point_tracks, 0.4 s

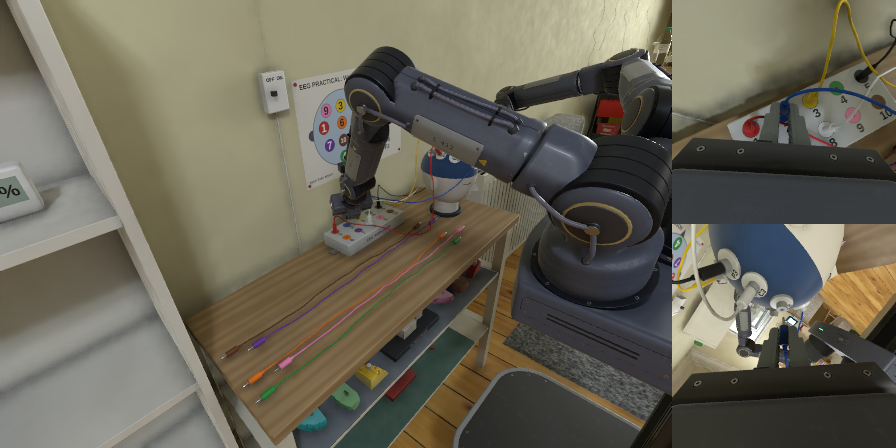R 452 -271 1051, -60 67 -44, 74 67 1, 11. L 34 -30 1033, -8 33 94, 97 -19 15, 10. Base. Camera 577, -9 -86 -50
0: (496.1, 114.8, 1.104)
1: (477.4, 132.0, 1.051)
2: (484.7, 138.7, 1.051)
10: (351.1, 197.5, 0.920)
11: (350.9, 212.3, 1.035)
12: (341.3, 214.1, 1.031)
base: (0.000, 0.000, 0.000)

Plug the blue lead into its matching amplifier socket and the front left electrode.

0: (495.9, 114.8, 1.104)
1: (478.5, 133.2, 1.051)
2: (483.3, 137.6, 1.051)
10: (350.3, 198.2, 0.919)
11: (348.8, 213.1, 1.033)
12: (342.4, 214.3, 1.031)
